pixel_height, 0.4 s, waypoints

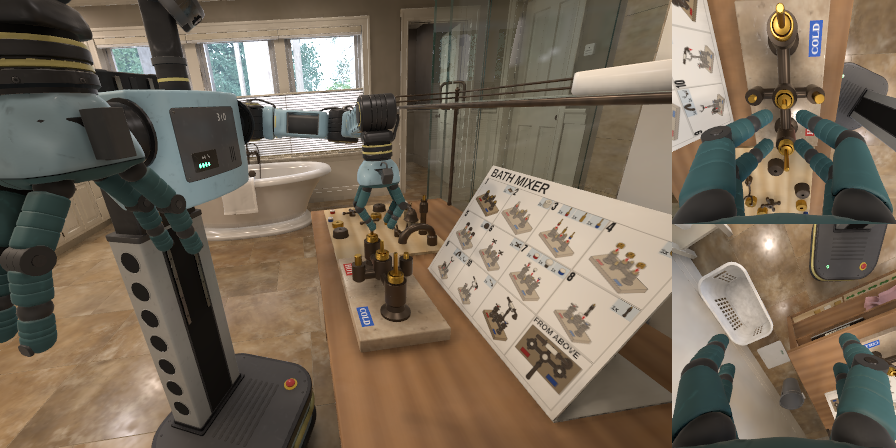R -187 112 213, 0 100 0, 29 0 96, 112, tips 19 -66 131, 19 66 131, -19 66 131, -19 -66 131. L 79 233 609, 2 100 -2, -100 2 -8, 23, tips 19 20 131, 19 -20 131, -19 -20 131, -19 20 131. Base. Camera 416, -2 36 93, 100 7 0

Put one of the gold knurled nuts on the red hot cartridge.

R114273304500500500500 L360208161501441502509t500505500i500494500m500494500r500506500 B500500500
